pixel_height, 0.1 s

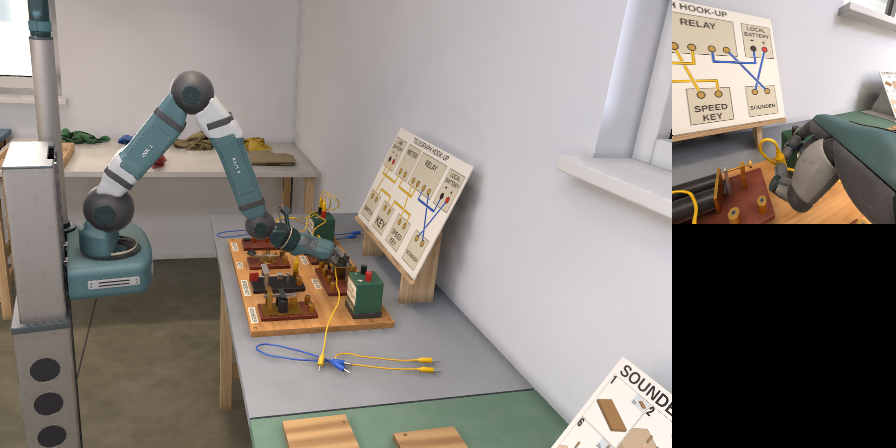R 38 630 1481, 44 72 54, 86 -16 -47, 1, tips 18 35 107, 19 57 108, 7 45 63. Base. Camera 755, 2 33 94, 100 -7 0

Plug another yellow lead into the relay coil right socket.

R330257116518499502499t503520486i502483489m500500500 B500500500
